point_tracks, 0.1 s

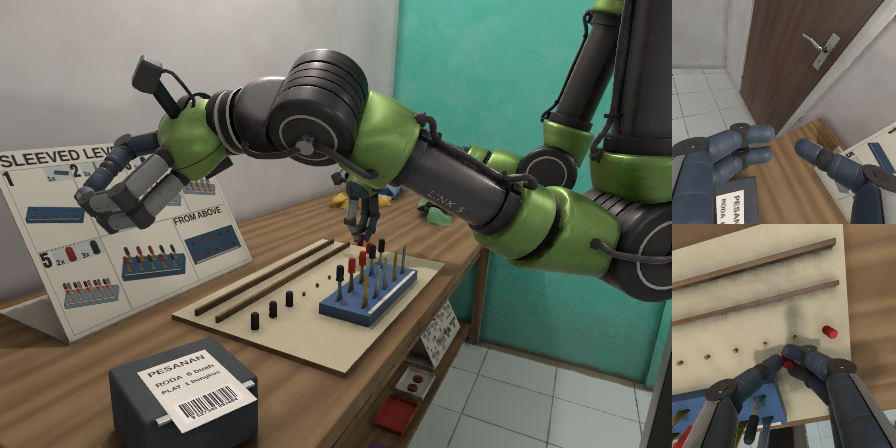R 52 23 1014, -4 96 27, 59 -19 79, 1, tips 0 -9 145, 12 7 146, -12 10 146. L -232 -23 432, -86 51 -6, -38 -55 74, 20, tips 0 19 130, 12 -18 131, -12 -18 130. Base. Camera 364, 4 -96 -27
0: (362.0, 179.3, 0.982)
1: (356.2, 234.4, 1.006)
2: (361.5, 232.4, 1.023)
3: (0.000, -0.009, 0.145)
4: (0.012, 0.007, 0.146)
5: (-0.012, 0.010, 0.146)
10: (198.7, 134.3, 0.439)
11: (86.4, 187.7, 0.446)
12: (85.6, 209.3, 0.417)
13: (0.000, 0.019, 0.130)
14: (0.012, -0.018, 0.131)
15: (-0.012, -0.018, 0.130)
base: (0.000, 0.000, 0.000)

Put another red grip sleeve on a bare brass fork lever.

0: (362.6, 163.3, 0.915)
1: (356.7, 222.7, 0.939)
2: (362.0, 220.8, 0.955)
3: (0.000, -0.006, 0.144)
4: (0.012, 0.005, 0.146)
5: (-0.012, 0.005, 0.145)
10: (198.7, 134.4, 0.439)
11: (86.3, 187.7, 0.446)
12: (85.5, 209.5, 0.417)
